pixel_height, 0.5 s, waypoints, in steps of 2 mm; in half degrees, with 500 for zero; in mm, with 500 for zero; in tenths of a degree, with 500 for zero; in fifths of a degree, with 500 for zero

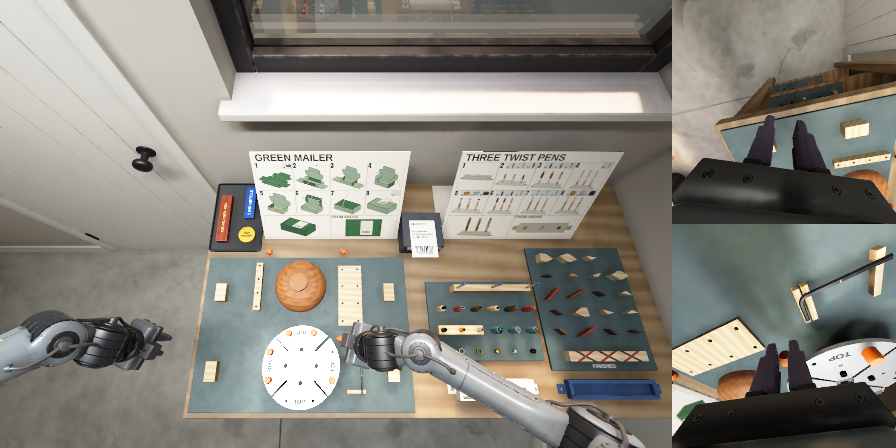R 29 891 11, -33 94 10, -26 1 -96, 15. L -431 822 4, 0 100 0, 40 0 92, 27. Base. Head 0 69. Camera 1813, 0 93 36, 100 0 0

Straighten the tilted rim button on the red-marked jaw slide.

R343343478544437505485 L160343495
